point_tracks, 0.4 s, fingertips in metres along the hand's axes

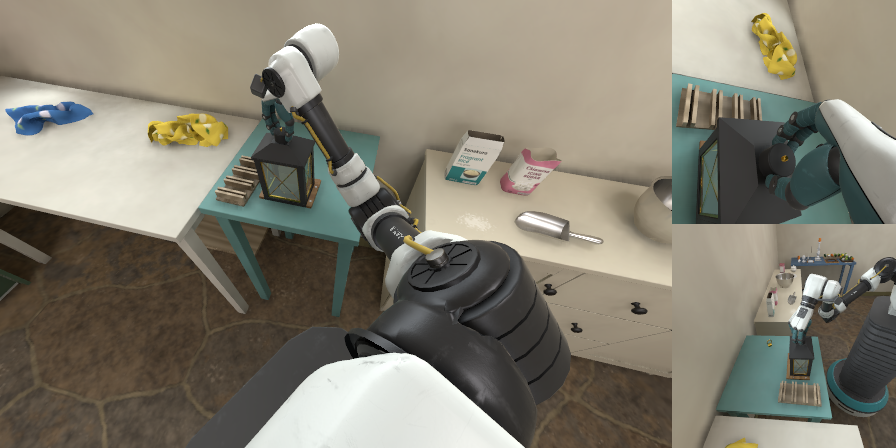R -133 -225 615, -4 58 82, -71 -59 38, 29, tips 15 24 124, 25 68 126, 6 68 125, -10 43 56, -22 42 51. Base. Head -47 51. Camera 581, 4 -59 -81
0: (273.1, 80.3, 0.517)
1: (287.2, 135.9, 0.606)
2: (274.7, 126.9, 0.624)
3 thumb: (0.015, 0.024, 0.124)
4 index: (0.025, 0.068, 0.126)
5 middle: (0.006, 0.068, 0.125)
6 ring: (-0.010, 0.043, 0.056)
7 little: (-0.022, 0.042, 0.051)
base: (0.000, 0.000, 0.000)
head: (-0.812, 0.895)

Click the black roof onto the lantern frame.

0: (273.2, 81.5, 0.518)
1: (285.5, 135.4, 0.610)
2: (276.7, 129.1, 0.623)
3 thumb: (0.019, 0.053, 0.114)
4 index: (0.021, 0.050, 0.120)
5 middle: (0.006, 0.054, 0.120)
